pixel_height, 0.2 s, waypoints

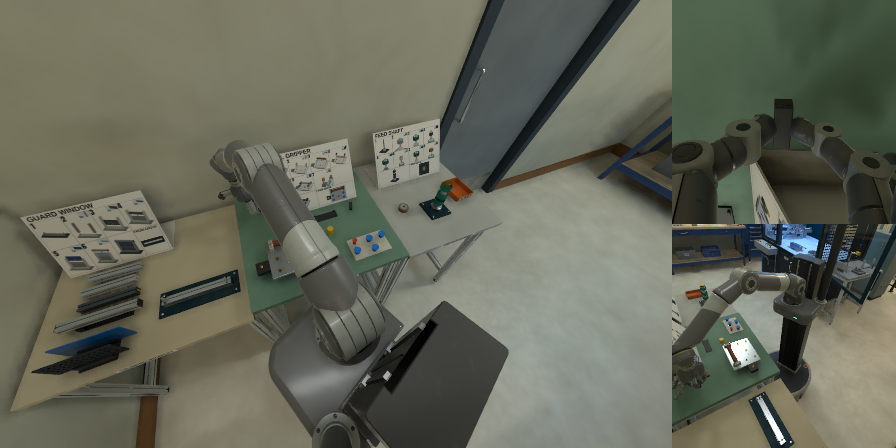R -382 806 700, 11 99 5, -36 0 93, 10, tips 0 -19 175, 30 106 171, 0 14 178, -30 105 172. Base. Head -45 53. Camera 883, 0 80 60, 100 0 0

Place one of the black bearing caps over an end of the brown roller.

R249211102500536500490t500515494i500497501m500477488r500493503 B500500500
